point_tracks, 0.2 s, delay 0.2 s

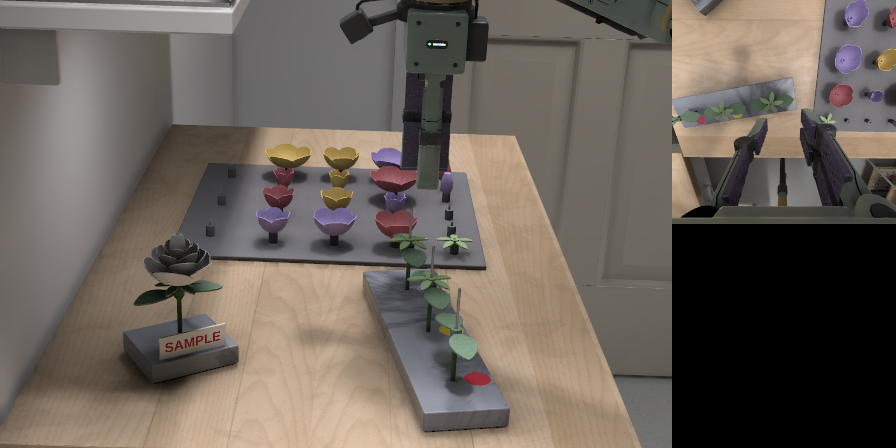R 85 -60 1055, -3 93 37, 2 -37 93, 42. Base. Camera 1327, 3 -93 -37
0: (433.3, 33.4, 1.011)
1: (427.4, 170.4, 1.027)
2: (424.0, 149.4, 1.084)
base: (0.000, 0.000, 0.000)

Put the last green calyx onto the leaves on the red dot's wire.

0: (460.3, 52.2, 1.095)
1: (437.9, 177.1, 1.114)
2: (465.4, 159.5, 1.167)
